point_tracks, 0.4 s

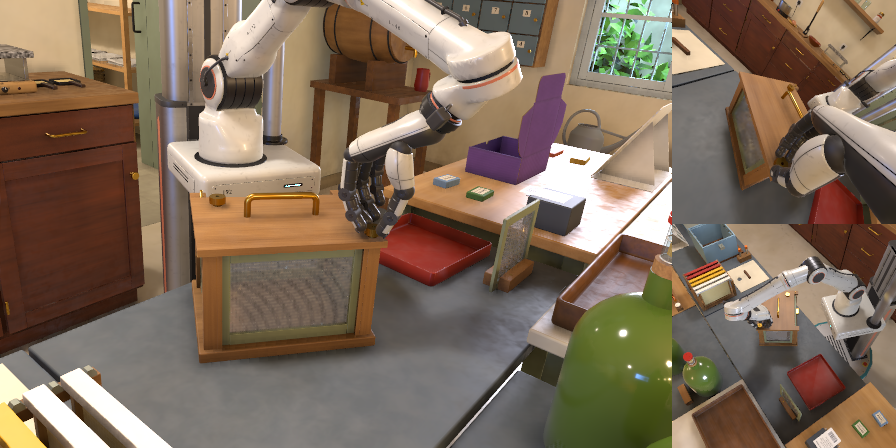R 60 -2 895, -6 92 39, -86 -25 45, 16, tips 24 48 176, 30 84 177, 5 87 177, -18 84 173, -39 86 155. Base. Camera 1282, 8 -92 -38
0: (378.9, 149.3, 0.847)
1: (382.3, 224.4, 0.887)
2: (362.2, 218.8, 0.903)
3: (0.024, 0.048, 0.176)
4: (0.030, 0.084, 0.177)
5: (0.005, 0.087, 0.177)
6: (-0.018, 0.084, 0.173)
7: (-0.039, 0.086, 0.155)
base: (0.000, 0.000, 0.000)

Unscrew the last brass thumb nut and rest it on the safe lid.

0: (381.5, 149.4, 0.851)
1: (379.2, 220.8, 0.902)
2: (366.8, 221.5, 0.895)
3: (0.023, 0.063, 0.171)
4: (0.030, 0.080, 0.175)
5: (0.005, 0.084, 0.176)
